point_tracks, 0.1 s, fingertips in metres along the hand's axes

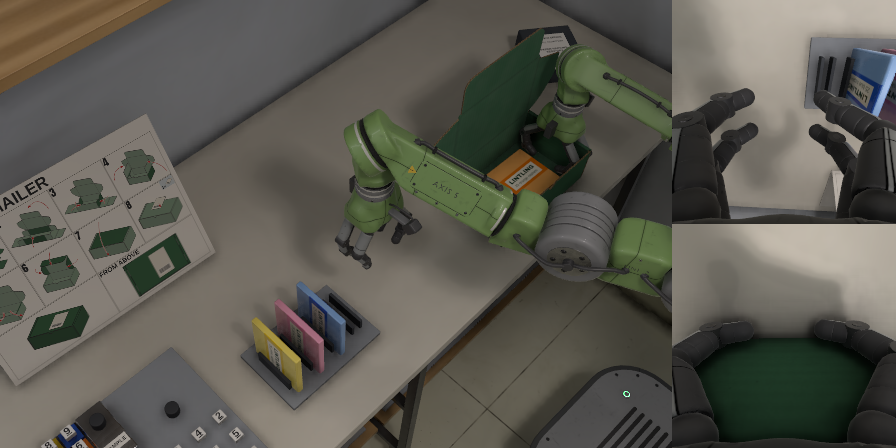R 451 -137 1655, -2 61 79, 70 58 -43, 48, tips 19 -32 131, 18 32 131, -18 33 130, -18 -32 131. L 63 32 1308, 3 58 81, -72 58 -39, 52, tips 18 34 147, 18 -34 147, -18 -34 146, -18 34 147. Base. Camera 1237, 0 -60 -80
0: (562.6, 117.5, 1.559)
1: (535.6, 149.5, 1.669)
2: (561.7, 166.9, 1.640)
3 thumb: (0.019, -0.032, 0.131)
4 index: (0.018, 0.032, 0.131)
5 middle: (-0.018, 0.033, 0.130)
6 ring: (-0.018, -0.032, 0.131)
10: (373.3, 198.7, 1.210)
11: (357.3, 255.3, 1.294)
12: (387.6, 229.8, 1.322)
13 thumb: (0.018, 0.034, 0.147)
14 index: (0.018, -0.034, 0.147)
15 middle: (-0.018, -0.034, 0.146)
16 ring: (-0.018, 0.034, 0.147)
base: (0.000, 0.000, 0.000)

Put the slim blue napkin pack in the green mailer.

0: (561.3, 123.1, 1.568)
1: (535.3, 154.4, 1.679)
2: (561.4, 171.8, 1.649)
4 index: (0.018, 0.033, 0.131)
5 middle: (-0.018, 0.034, 0.134)
6 ring: (-0.018, -0.038, 0.134)
10: (352.5, 209.8, 1.193)
11: (335.7, 267.6, 1.274)
12: (367.0, 242.3, 1.304)
14 index: (0.018, -0.035, 0.147)
